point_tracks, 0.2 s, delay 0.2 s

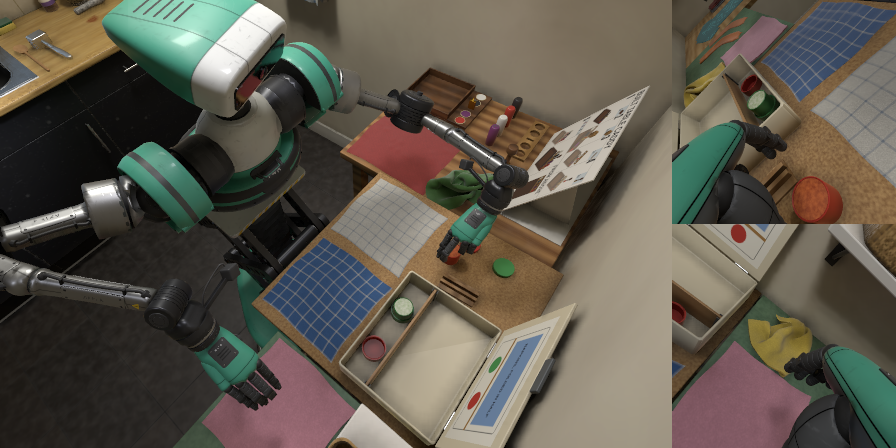R -159 274 700, 6 54 84, 77 51 -39, 96, tips 15 -12 123, 21 106 124, 4 106 125, -13 107 122, -28 104 102. L 310 51 946, 6 54 84, 76 -57 31, 92, tips 15 7 124, 23 -100 125, 6 -100 125, -10 -41 66, -21 -39 59. Base. Camera 926, -7 -54 -84
0: (233.6, 350.3, 0.599)
1: (232.1, 346.5, 0.722)
2: (273.3, 386.7, 0.677)
3: (0.015, -0.012, 0.123)
4: (0.021, 0.106, 0.124)
5: (0.004, 0.106, 0.125)
6: (-0.013, 0.107, 0.122)
7: (-0.028, 0.104, 0.102)
10: (466.0, 217.2, 0.845)
11: (469.0, 230.4, 0.963)
12: (440.5, 255.9, 0.928)
13: (0.015, 0.007, 0.124)
14: (0.023, -0.100, 0.125)
15: (0.006, -0.100, 0.125)
16: (-0.010, -0.041, 0.066)
17: (-0.021, -0.039, 0.059)
base: (0.000, 0.000, 0.000)

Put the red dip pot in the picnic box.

0: (233.6, 350.4, 0.599)
1: (232.1, 346.6, 0.722)
2: (273.3, 386.8, 0.677)
10: (461.7, 225.8, 0.883)
11: (461.7, 240.5, 0.996)
12: (441.1, 259.0, 0.970)
13: (0.015, -0.008, 0.125)
14: (0.023, -0.084, 0.126)
15: (0.006, -0.083, 0.125)
